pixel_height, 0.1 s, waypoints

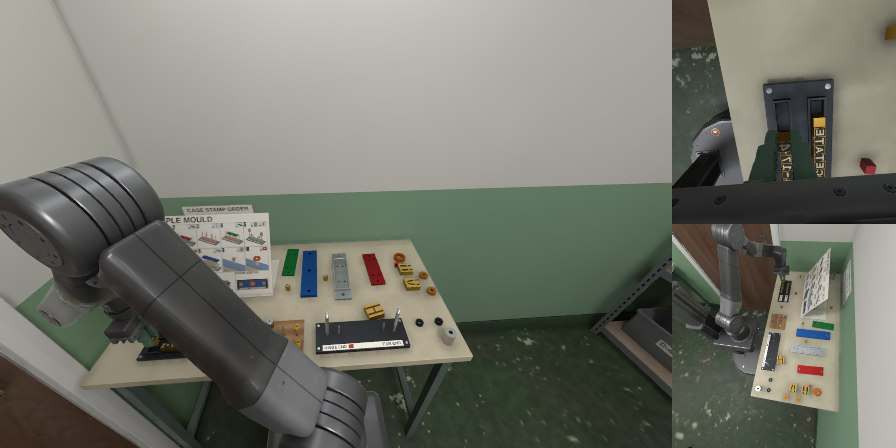R -494 611 356, 0 100 0, -8 0 100, 12. Base. Camera 678, 0 56 83, 100 0 0

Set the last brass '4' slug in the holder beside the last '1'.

R150338065500501500488 B500500500
